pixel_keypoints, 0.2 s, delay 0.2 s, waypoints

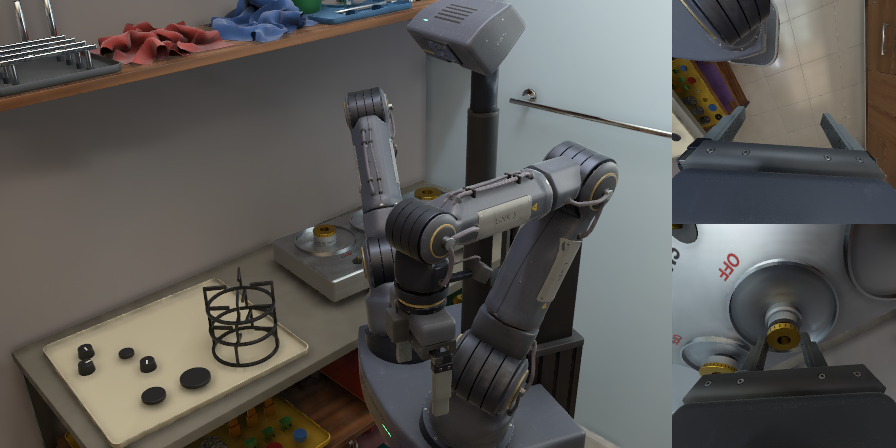R 123 -54 2037, 5 69 72, -100 5 3, 47. L 115 209 959, 5 90 44, 30 40 -86, 110. Base. Camera 1781, -5 -90 -44

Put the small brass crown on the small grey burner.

R541429502551474502532475502 L584617499604773500565688500 B501500500
